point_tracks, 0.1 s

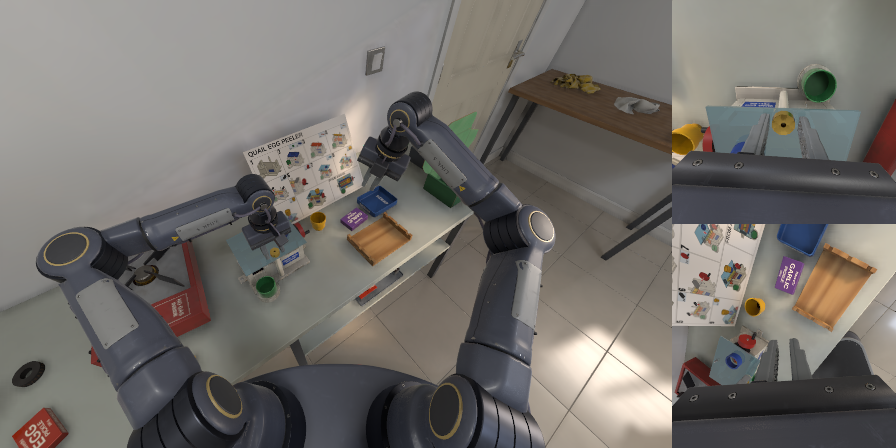R 90 -109 696, -24 48 84, 89 46 0, 13. L -177 77 740, 0 64 77, -84 42 -35, 35. Base. Camera 1557, 0 -64 -77
0: (386.9, 150.7, 0.595)
1: (362.9, 179.7, 0.696)
2: (374.0, 185.4, 0.696)
10: (264.2, 223.1, 0.648)
11: (264.1, 254.5, 0.730)
12: (281.8, 245.8, 0.749)
base: (0.000, 0.000, 0.000)

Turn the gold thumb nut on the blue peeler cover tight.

0: (386.9, 150.8, 0.595)
1: (363.0, 179.7, 0.697)
2: (374.0, 185.4, 0.697)
10: (263.9, 223.0, 0.648)
11: (266.6, 257.0, 0.725)
12: (279.1, 243.2, 0.755)
